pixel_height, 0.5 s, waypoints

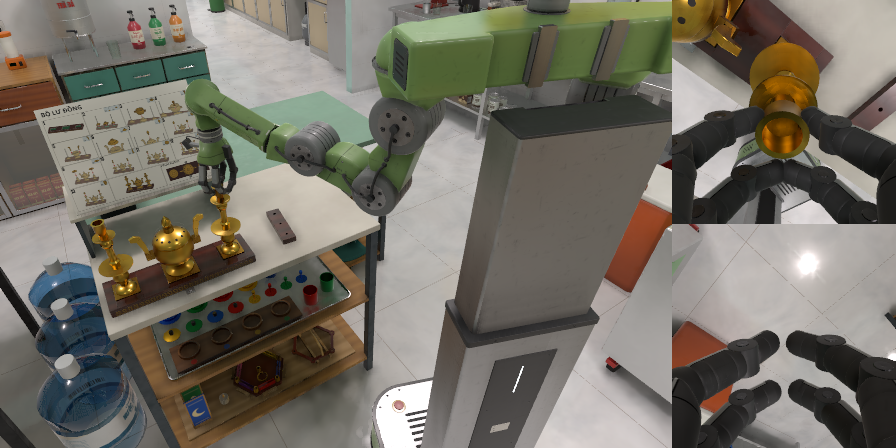R 712 695 1199, 6 97 24, -97 0 23, 3, tips 19 -10 146, 18 10 146, -18 10 147, -18 -10 147. L -324 651 1014, 0 100 -1, 38 1 93, 20, tips 19 17 146, 18 -19 146, -18 -5 142, -18 5 142. Base. Camera 901, -2 61 79, 100 3 0

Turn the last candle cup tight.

R574159206500500500501t500500500i500500500m500500500r500500500 L221188249500500500507t500504500i500496500m500496501r500504501 B500500500
